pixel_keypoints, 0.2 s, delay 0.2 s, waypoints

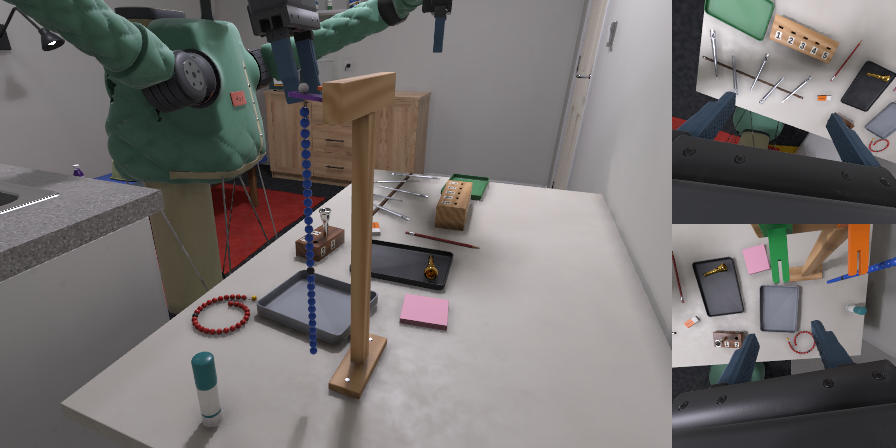R -42 -177 544, 21 92 32, -28 37 -88, 64. L 252 -437 1014, 1 92 40, -23 39 -89, 110. Camera 422, -1 -92 -40

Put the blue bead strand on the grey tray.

R395169432453312389431319427 L606155500
